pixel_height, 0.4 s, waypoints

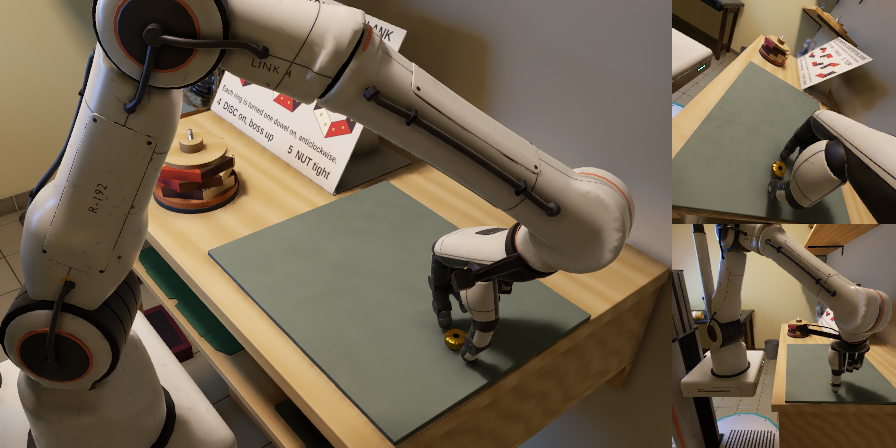R 168 628 658, -1 100 0, -37 0 93, 23, tips 21 35 177, 22 97 178, 9 62 105, -14 57 94, -30 55 85. Base. Camera 661, 1 57 82, 100 -2 0

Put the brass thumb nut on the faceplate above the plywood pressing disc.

R457332031500500500494t500505500i500495500m500500500r500500499l501500499 B500500500
